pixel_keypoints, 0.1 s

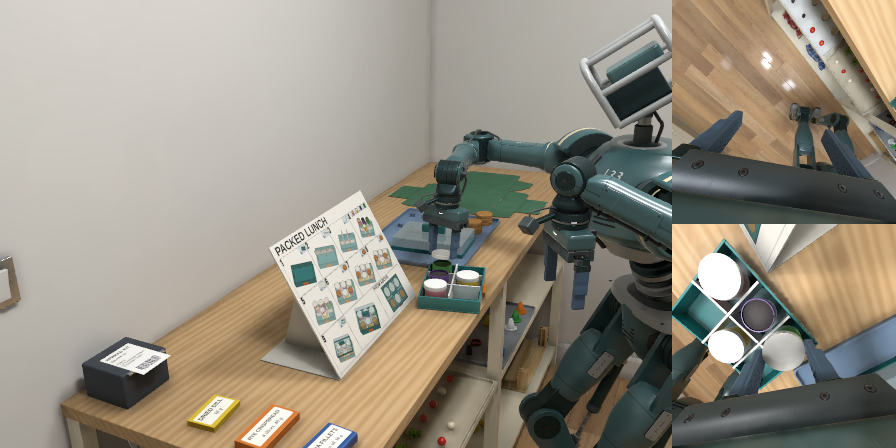R 278 71 1746, -3 96 29, -70 -23 68, 54. L 411 115 1217, 3 94 34, -10 -33 94, 110. Base. Camera 751, -3 -94 -34

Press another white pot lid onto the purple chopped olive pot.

R610480481615552481595543479 L730501500 B500500500
